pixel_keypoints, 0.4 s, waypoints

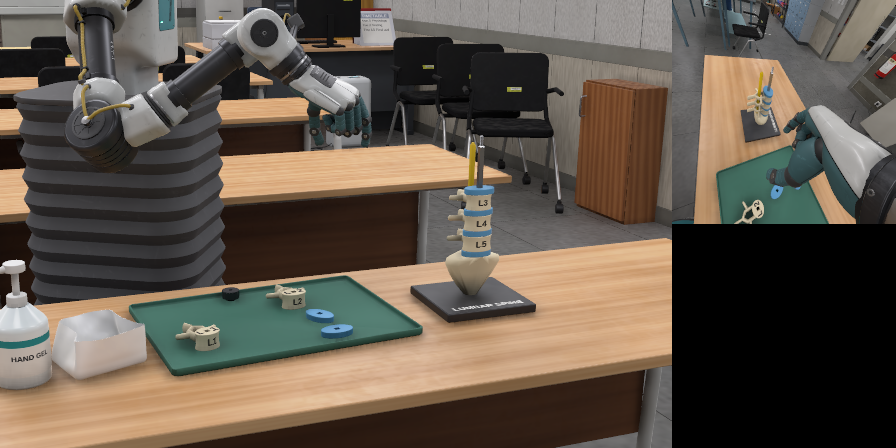R 10 -142 1565, 12 82 56, 95 7 -30, 43, tips 15 7 124, 15 86 126, 6 43 74, -10 40 66, -21 39 60. Base. Camera 575, 1 -97 -26

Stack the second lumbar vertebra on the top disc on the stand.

R453400532450487533484492526t500500500i500500500m500500500r500500500l500500500 B500500500
